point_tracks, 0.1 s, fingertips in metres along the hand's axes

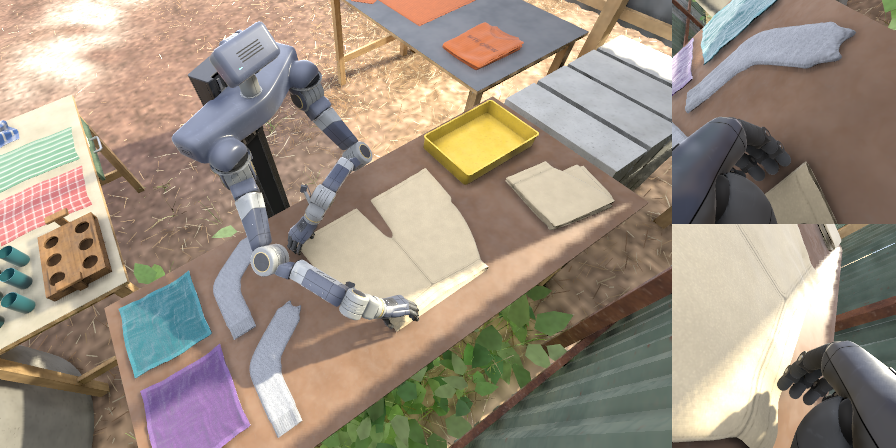R 206 307 1124, 33 73 60, 84 -52 17, 56, tips 15 11 124, 21 82 126, 4 82 125, -12 82 122, -28 85 109. L -123 65 1315, 11 52 85, 84 -50 20, 56, tips 15 -12 124, 21 -83 126, 4 -82 125, -12 -83 121, -27 -85 109. Base. Camera 1959, -9 -53 -84
0: (390.3, 295.7, 1.052)
1: (389.4, 324.8, 1.118)
2: (408.4, 311.4, 1.131)
3 thumb: (0.015, 0.011, 0.124)
4 index: (0.021, 0.082, 0.126)
5 middle: (0.004, 0.082, 0.125)
6 ring: (-0.012, 0.082, 0.122)
7 little: (-0.028, 0.085, 0.109)
10: (295.8, 223.7, 1.214)
11: (310.9, 235.1, 1.323)
12: (293.6, 245.3, 1.308)
13 thumb: (0.015, -0.012, 0.124)
14 index: (0.021, -0.083, 0.126)
15 middle: (0.004, -0.082, 0.125)
16 ring: (-0.012, -0.083, 0.121)
17 little: (-0.027, -0.085, 0.109)
base: (0.000, 0.000, 0.000)

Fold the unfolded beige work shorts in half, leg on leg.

0: (389.7, 297.3, 1.059)
1: (389.5, 325.7, 1.126)
2: (408.3, 312.3, 1.138)
3 thumb: (0.015, 0.011, 0.125)
4 index: (0.021, 0.083, 0.126)
10: (296.0, 224.9, 1.220)
11: (311.3, 236.0, 1.329)
12: (294.1, 246.3, 1.315)
13 thumb: (0.014, -0.011, 0.125)
14 index: (0.021, -0.082, 0.126)
15 middle: (0.004, -0.083, 0.125)
16 ring: (-0.012, -0.082, 0.121)
